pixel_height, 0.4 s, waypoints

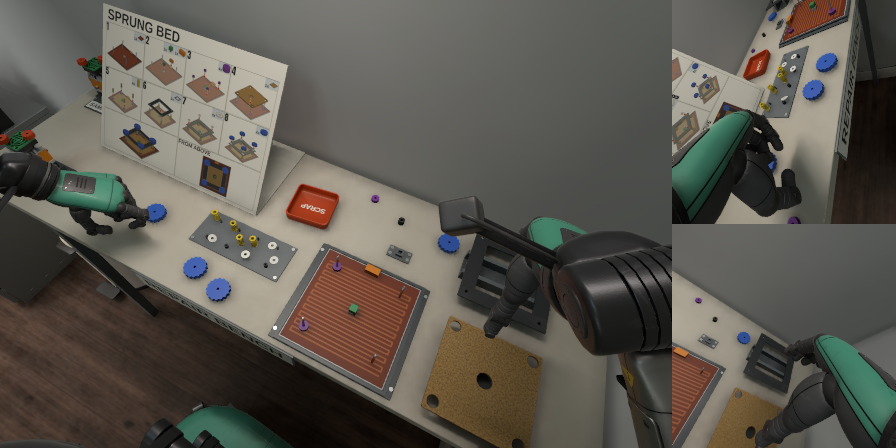R 211 363 168, 0 100 0, 52 0 85, 96, tips 15 -12 123, 21 106 124, 4 106 125, -13 107 122, -28 104 102. L -363 555 351, 0 100 1, -97 0 -24, 15, tips 18 -26 107, 17 -67 108, 7 -43 74, -10 -40 66, -21 -39 59. Base. Camera 603, 3 83 56, 100 -4 0

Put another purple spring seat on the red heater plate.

R508283240 L098220030499501500501i500499500m500500500r500500500l500500500
